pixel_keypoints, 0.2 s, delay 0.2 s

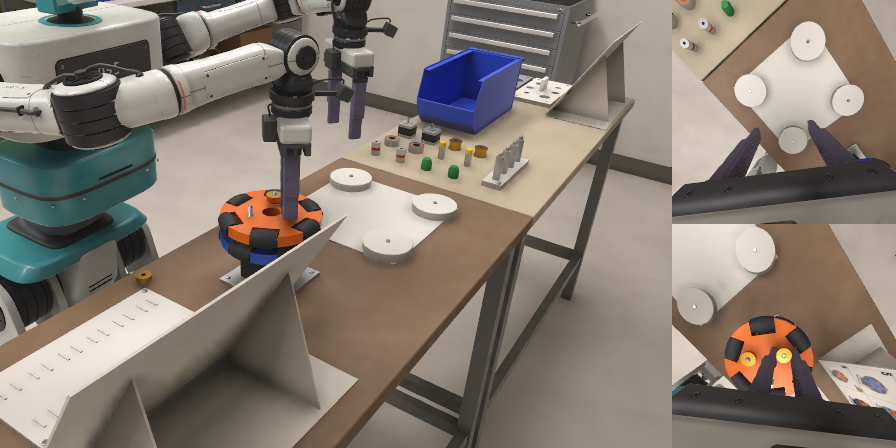R -79 -28 1084, -6 88 48, 18 48 -86, 26. L 16 -207 1352, -6 88 48, 45 45 -77, 87. Base. Camera 1520, 6 -87 -48

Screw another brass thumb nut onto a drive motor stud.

R454374501459468496447480506 L511266500 B500500500
